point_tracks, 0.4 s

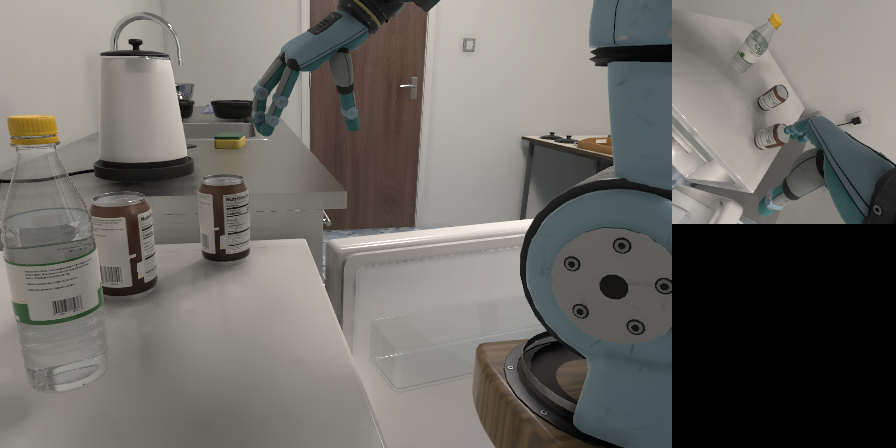R -33 -129 657, -10 87 48, -93 10 -37, 96, tips 15 -12 123, 21 106 124, 4 106 125, -13 107 122, -28 104 102. Camera 1100, 1 -96 -28
0: (317.0, 24.4, 0.599)
1: (350.4, 122.0, 0.678)
2: (265.2, 124.2, 0.636)
3: (0.015, -0.012, 0.123)
4: (0.021, 0.106, 0.124)
5: (0.004, 0.106, 0.125)
6: (-0.013, 0.107, 0.122)
7: (-0.028, 0.104, 0.102)

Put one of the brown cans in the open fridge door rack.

0: (239.6, 47.9, 0.593)
1: (279.9, 141.9, 0.678)
2: (190.4, 145.9, 0.631)
